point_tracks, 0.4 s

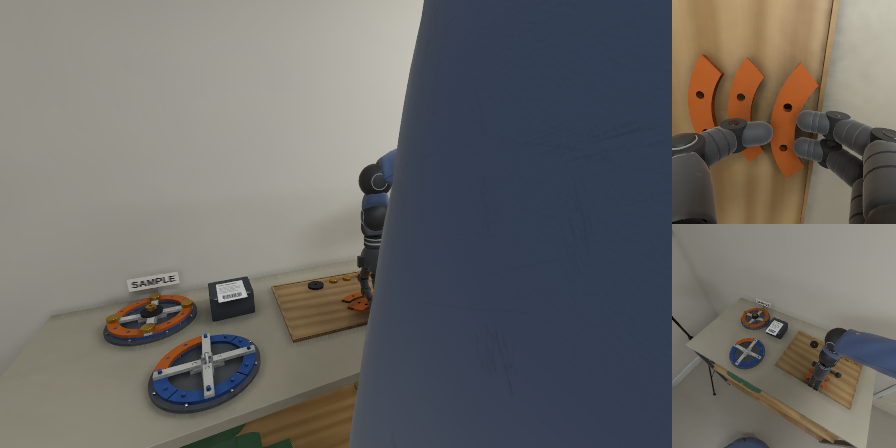R 108 232 883, 1 97 26, 36 24 -90, 21, tips 0 -23 158, 15 21 160, -15 21 160. Base. Camera 491, -1 -97 -26
0: (372.9, 264.1, 0.852)
1: (368.7, 298.9, 0.902)
2: (375.4, 305.6, 0.864)
3: (0.000, -0.023, 0.158)
4: (0.015, 0.021, 0.160)
5: (-0.015, 0.021, 0.160)
base: (0.000, 0.000, 0.000)

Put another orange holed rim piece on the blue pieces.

0: (345.5, 253.8, 0.812)
1: (344.5, 291.8, 0.856)
2: (346.8, 296.3, 0.831)
3: (0.000, -0.016, 0.155)
4: (0.015, 0.014, 0.157)
5: (-0.015, 0.015, 0.158)
